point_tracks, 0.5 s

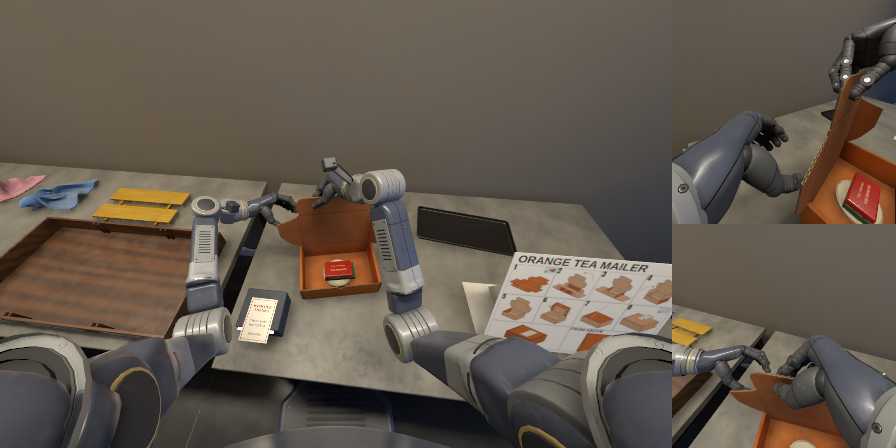R -57 -63 620, -64 50 59, -3 -78 63, 0, tips 14 34 124, 21 45 124, 5 48 122, -12 48 122, -28 49 109. L -143 -21 717, 72 52 46, -39 85 -35, 51, tips 17 -11 124, 21 -78 125, 4 -78 125, -13 -78 122, -27 -80 109. Base. Head 0 52. Camera 1524, 0 -62 -78
0: (342.9, 173.2, 0.550)
1: (314.2, 203.0, 0.614)
2: (314.4, 197.8, 0.626)
3: (0.014, 0.034, 0.124)
4: (0.021, 0.045, 0.124)
5: (0.005, 0.048, 0.122)
6: (-0.012, 0.048, 0.122)
7: (-0.028, 0.049, 0.109)
10: (257.2, 194.9, 0.662)
11: (285.0, 226.0, 0.704)
12: (295.3, 207.2, 0.729)
13: (0.017, -0.011, 0.124)
14: (0.021, -0.078, 0.125)
15: (0.004, -0.078, 0.125)
16: (-0.013, -0.078, 0.122)
17: (-0.027, -0.080, 0.109)
base: (0.000, 0.000, 0.000)
head: (0.000, 0.899)

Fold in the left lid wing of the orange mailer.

0: (343.5, 176.1, 0.540)
1: (314.2, 206.4, 0.603)
2: (314.4, 201.2, 0.616)
3: (0.020, 0.073, 0.104)
4: (0.018, 0.025, 0.112)
5: (0.005, 0.044, 0.120)
6: (-0.012, 0.043, 0.119)
7: (-0.027, 0.048, 0.109)
10: (254.5, 196.5, 0.658)
11: (283.0, 227.0, 0.702)
12: (292.6, 209.2, 0.726)
13: (0.015, -0.016, 0.124)
17: (-0.028, -0.080, 0.109)
